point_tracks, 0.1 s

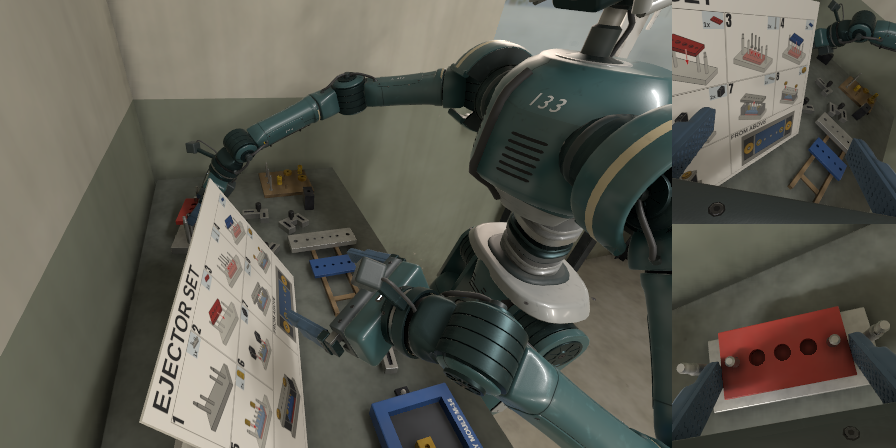R -353 -42 866, -64 66 39, -11 -59 80, 104. L -10 83 452, -64 -11 76, 65 -61 46, 110. Base. Camera 1424, 7 -81 -58
0: (219.9, 172.4, 0.819)
1: (190.2, 220.5, 0.816)
2: (200.6, 193.6, 0.915)
10: (398.7, 313.6, 0.361)
11: (358.0, 253.4, 0.482)
12: (293.3, 322.0, 0.422)
base: (0.000, 0.000, 0.000)

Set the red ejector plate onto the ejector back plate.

0: (221.3, 180.1, 0.831)
1: (192.3, 226.2, 0.832)
2: (201.6, 201.1, 0.923)
10: (399.2, 313.7, 0.361)
11: (358.3, 253.3, 0.482)
12: (293.6, 321.9, 0.422)
